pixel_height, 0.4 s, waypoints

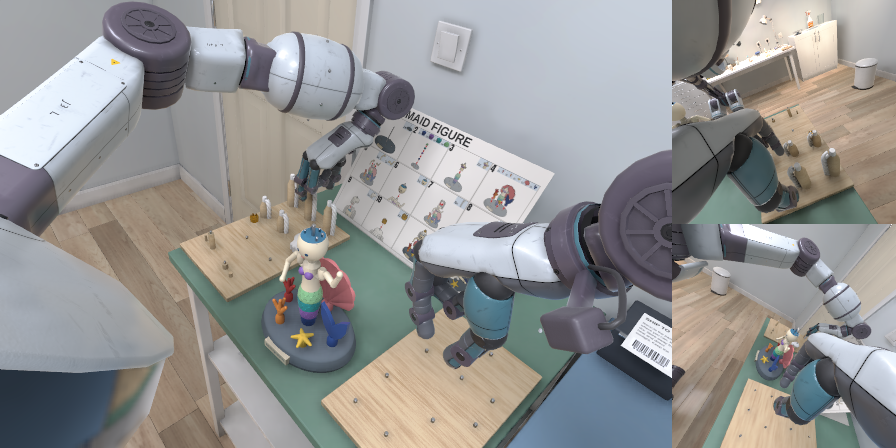R 134 336 267, 0 100 0, -52 0 85, 7, tips 21 39 153, 24 78 155, 9 54 93. L -3 500 790, -15 98 15, 73 0 69, 37, tips 21 -19 153, 21 -97 155, 9 -54 93. Camera 609, 5 60 80, 100 -8 0

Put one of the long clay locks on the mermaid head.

R441336273500500500499t501500500i500500500m500500498 L315187108500499500481t500486500i501515500m500500500
